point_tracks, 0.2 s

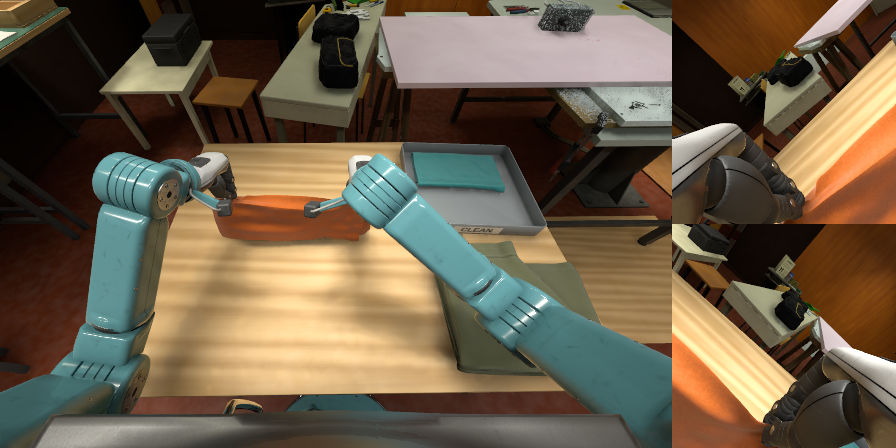R 43 -55 539, 1 41 91, 4 -91 41, 0, tips 16 38 125, 22 49 125, 5 47 125. L -218 -62 545, 0 41 91, -4 91 -41, 0, tips 14 -42 125, 21 -46 124, 7 -51 126. Base. Head 0 55. Camera 1302, 0 -57 -82
0: (360.7, 158.7, 0.429)
1: (356.0, 200.2, 0.535)
2: (356.1, 191.6, 0.543)
3: (0.016, 0.038, 0.125)
4: (0.022, 0.049, 0.125)
5: (0.005, 0.047, 0.125)
10: (202.0, 155.4, 0.436)
11: (227.8, 197.1, 0.541)
12: (229.8, 188.7, 0.549)
13: (0.014, -0.042, 0.125)
14: (0.021, -0.046, 0.124)
15: (0.007, -0.051, 0.126)
base: (0.000, 0.000, 0.000)
head: (0.000, 0.961)

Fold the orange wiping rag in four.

0: (360.9, 148.3, 0.425)
1: (356.0, 190.4, 0.533)
2: (356.2, 181.8, 0.540)
3: (0.019, 0.075, 0.107)
4: (0.018, 0.026, 0.113)
5: (0.005, 0.037, 0.119)
10: (200.3, 144.7, 0.432)
11: (227.6, 187.1, 0.540)
12: (229.5, 178.6, 0.547)
13: (0.020, -0.077, 0.107)
14: (0.018, -0.026, 0.113)
15: (0.005, -0.038, 0.119)
head: (-0.002, 0.960)
